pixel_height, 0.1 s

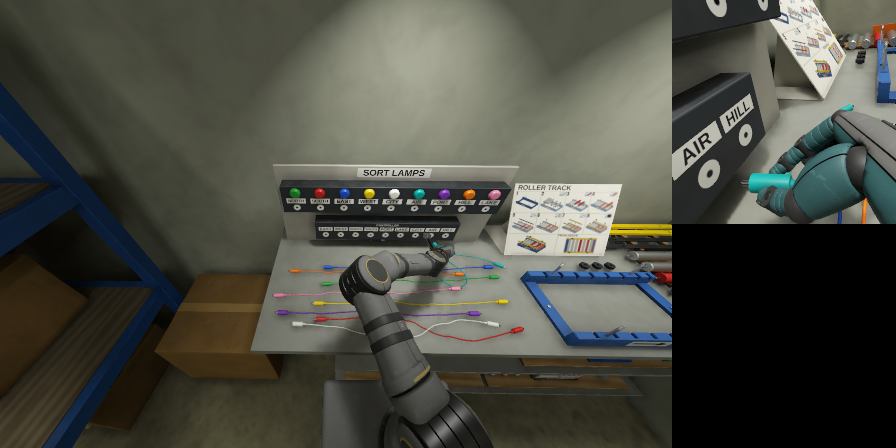R 393 643 592, -3 59 81, 100 0 3, 3, tips 13 28 104, 14 50 106, 6 38 53. Base. Head 0 42. Camera 737, 0 66 75, 100 0 0

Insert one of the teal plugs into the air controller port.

R433242089501505500497t501507498i500492498m500500500 B500500500
